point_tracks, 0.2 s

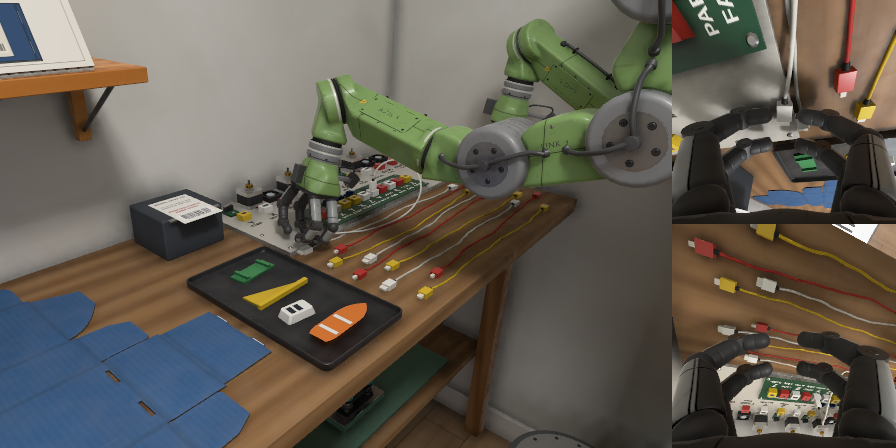R 338 -125 1093, -18 90 39, -36 31 -88, 26, tips 18 -21 130, 18 21 130, -18 21 131, -18 -21 131. L -64 28 915, -27 94 23, 56 34 -76, 24, tips 18 21 131, 18 -20 131, -18 -20 131, -18 20 130. Base. Camera 416, 1 -91 -41
0: (509.8, 109.8, 1.046)
1: (493.2, 162.8, 1.114)
2: (491.3, 167.3, 1.073)
3: (0.018, -0.021, 0.130)
4: (0.018, 0.021, 0.130)
5: (-0.018, 0.021, 0.131)
6: (-0.018, -0.021, 0.131)
10: (316.9, 174.9, 0.888)
11: (305.8, 243.3, 0.898)
12: (293.4, 234.3, 0.931)
13: (0.018, 0.021, 0.131)
14: (0.018, -0.020, 0.131)
15: (-0.018, -0.020, 0.131)
16: (-0.018, 0.020, 0.130)
base: (0.000, 0.000, 0.000)

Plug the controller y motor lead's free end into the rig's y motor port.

0: (509.9, 109.8, 1.047)
1: (493.3, 162.8, 1.114)
2: (491.4, 167.2, 1.073)
4: (0.018, 0.022, 0.130)
10: (316.7, 176.5, 0.888)
11: (305.5, 244.8, 0.899)
12: (293.2, 235.6, 0.933)
13: (0.018, 0.020, 0.131)
16: (-0.018, 0.020, 0.131)
